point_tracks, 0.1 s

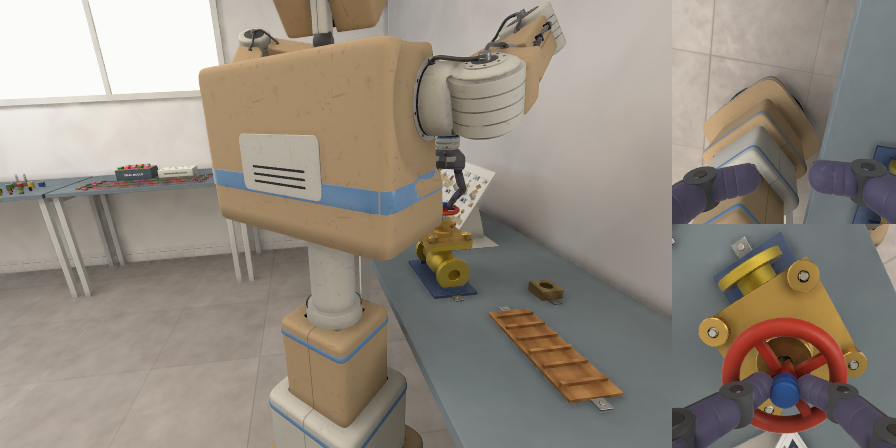R 296 -58 929, 5 94 34, -89 -11 45, 12, tips 0 -14 146, 0 15 146. L -9 -184 1069, 5 94 33, 95 -15 29, 25, tips 0 21 130, 0 -20 131. Base. Camera 504, -5 -94 -34
0: (445.8, 157.8, 0.889)
1: (449.4, 202.3, 0.922)
2: (437.2, 201.4, 0.936)
3: (0.000, -0.014, 0.146)
4: (0.000, 0.015, 0.146)
10: (330.3, 125.1, 1.029)
11: (339.0, 163.9, 1.075)
12: (325.4, 165.4, 1.062)
13: (0.000, 0.021, 0.130)
14: (0.000, -0.020, 0.131)
base: (0.000, 0.000, 0.000)

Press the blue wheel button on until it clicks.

0: (445.9, 156.4, 0.888)
1: (447.2, 200.8, 0.924)
2: (439.6, 200.2, 0.933)
3: (0.000, -0.005, 0.142)
4: (0.000, 0.003, 0.141)
10: (330.2, 125.1, 1.029)
11: (339.0, 164.0, 1.075)
12: (325.3, 165.4, 1.062)
13: (0.000, 0.022, 0.130)
14: (0.000, -0.020, 0.130)
